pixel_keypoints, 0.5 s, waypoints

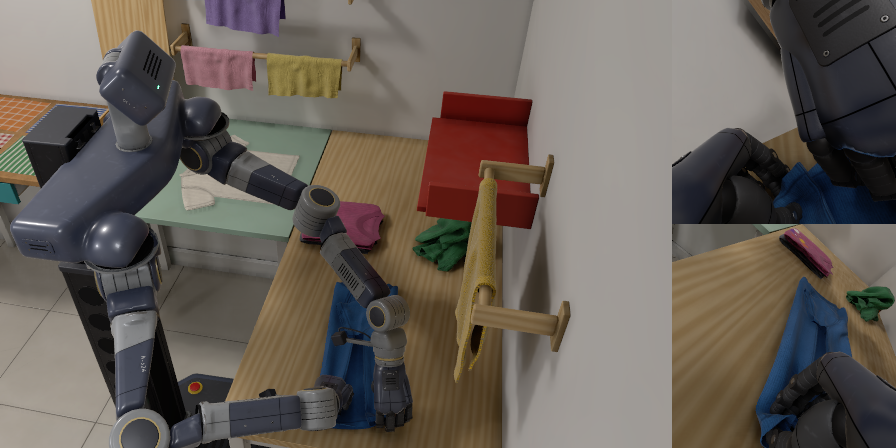R -24 401 1332, 1 73 68, 21 -67 71, 9, tips 15 33 125, 21 57 126, 4 58 125, -13 58 122, -28 62 109. L 97 410 1324, 0 73 69, -6 -69 73, 11, tips 15 -33 124, 21 -59 126, 4 -58 126, -12 -55 122, -28 -60 109. Base. Camera 1982, 0 -77 -64

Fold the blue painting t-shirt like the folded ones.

R487727506487781508489769503t501504500i500490498m500491500r500490500l500490500 L546736507544777504544789509t500493500i500511499m500511500r500507499l500510500 B500501500
